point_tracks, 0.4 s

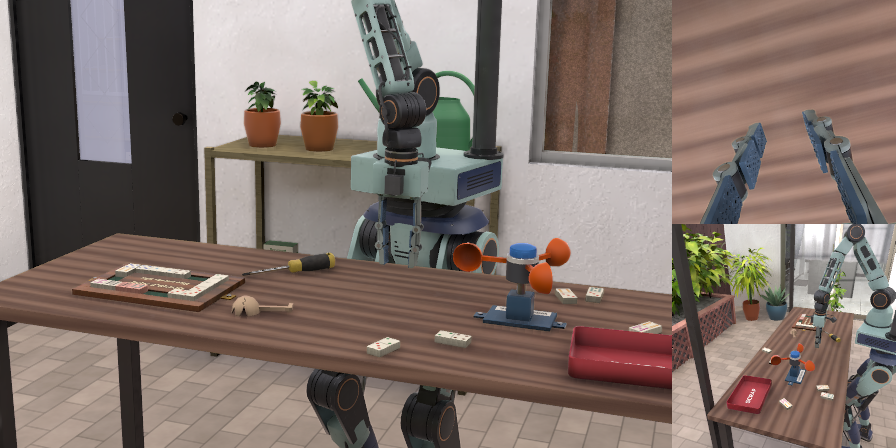R 122 59 1868, -1 97 25, 93 10 -35, 46. Base. Camera 590, 0 -97 -24
0: (399.2, 193.0, 1.839)
1: (381.4, 251.2, 1.880)
2: (413.6, 255.0, 1.857)
base: (0.000, 0.000, 0.000)

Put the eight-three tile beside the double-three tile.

0: (451.7, 194.3, 1.832)
1: (433.1, 252.8, 1.873)
2: (466.1, 256.4, 1.850)
